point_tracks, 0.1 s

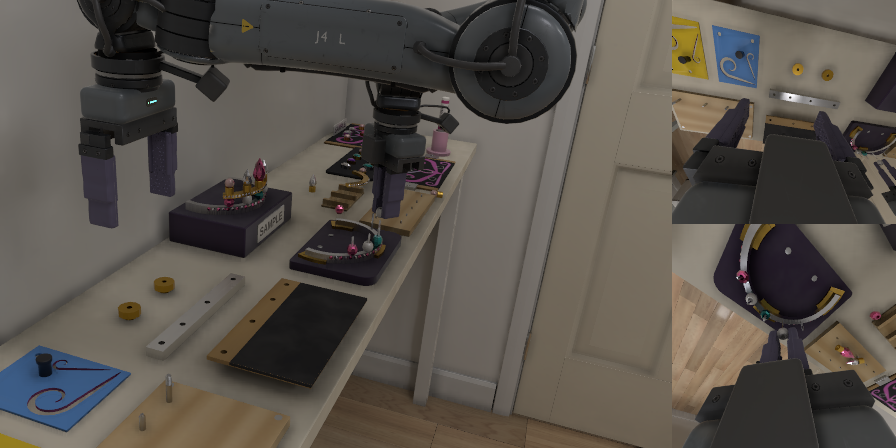R 77 -26 992, -8 92 39, -51 -37 78, 14. L -215 -28 690, -8 92 38, 33 -34 88, 94. Base. Camera 1247, 8 -92 -38
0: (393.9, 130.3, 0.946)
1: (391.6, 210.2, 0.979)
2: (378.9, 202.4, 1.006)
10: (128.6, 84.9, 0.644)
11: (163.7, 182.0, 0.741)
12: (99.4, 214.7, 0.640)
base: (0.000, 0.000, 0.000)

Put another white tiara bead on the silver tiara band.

0: (393.8, 130.9, 0.947)
1: (388.9, 209.1, 0.985)
2: (381.3, 204.6, 1.001)
